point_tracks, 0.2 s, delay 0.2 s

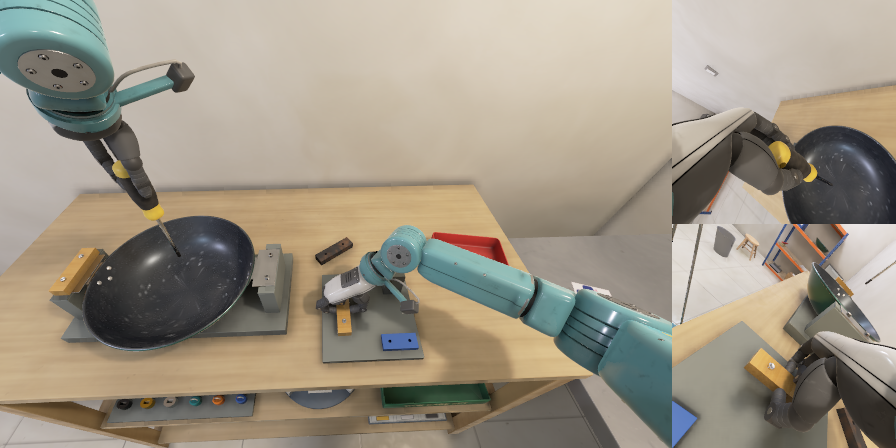R 15 192 599, 0 70 71, -100 3 -2, 13, tips 17 26 106, 17 65 107, 6 44 71. L -291 -60 396, 0 70 72, 81 43 -41, 23, tips 15 -26 124, 23 -64 126, 6 -63 125. Base. Head -3 46. Camera 576, 0 -70 -72
0: (342.6, 280.5, 0.513)
1: (349.2, 310.3, 0.599)
2: (334.1, 310.8, 0.598)
3: (0.017, 0.026, 0.106)
4: (0.017, 0.065, 0.107)
5: (0.006, 0.044, 0.071)
10: (79.7, 96.6, 0.310)
11: (142.2, 187.3, 0.387)
12: (127.4, 176.6, 0.405)
13: (0.015, -0.026, 0.124)
14: (0.023, -0.064, 0.126)
15: (0.006, -0.063, 0.125)
base: (0.000, 0.000, 0.000)
head: (-0.051, 0.798)

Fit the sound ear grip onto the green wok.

0: (342.7, 275.8, 0.501)
1: (346.4, 307.0, 0.587)
2: (337.1, 307.3, 0.587)
3: (0.018, 0.034, 0.104)
4: (0.019, 0.056, 0.104)
5: (0.006, 0.044, 0.066)
10: (79.6, 96.4, 0.310)
11: (139.4, 185.2, 0.390)
12: (129.8, 178.2, 0.402)
13: (0.018, -0.047, 0.118)
14: (0.022, -0.051, 0.122)
15: (0.006, -0.055, 0.122)
